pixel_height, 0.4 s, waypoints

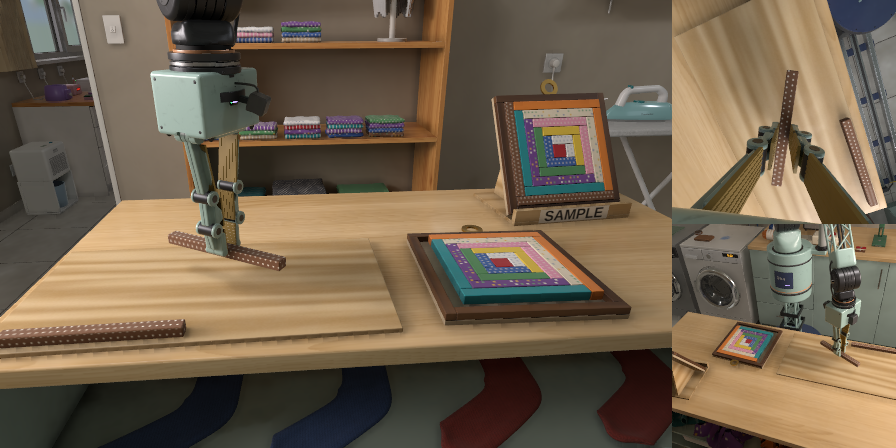R -174 282 604, -2 100 1, -42 0 -91, 18. Base. Camera 371, 0 40 92, 100 0 0

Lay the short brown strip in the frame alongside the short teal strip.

R322230089498556498492 B500500500
